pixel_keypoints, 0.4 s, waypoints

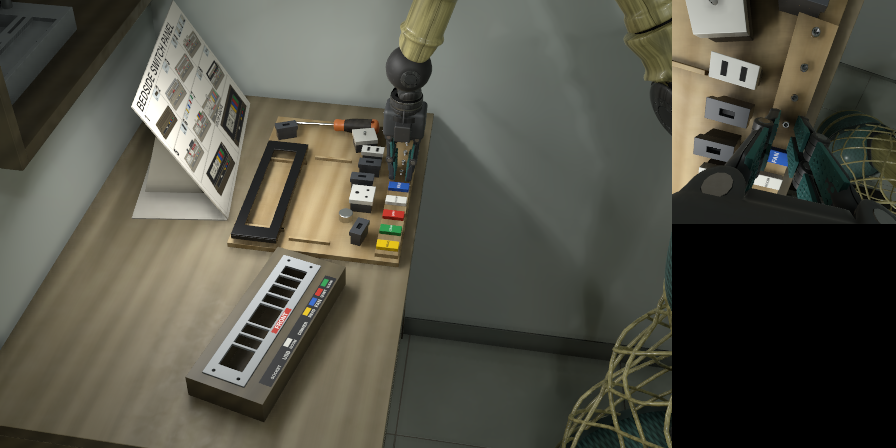R 135 -118 1728, -1 76 65, 98 12 -13, 21. Base. Camera 1868, 0 -76 -65

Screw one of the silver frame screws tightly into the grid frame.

R568343502552414502575418502 B500500500
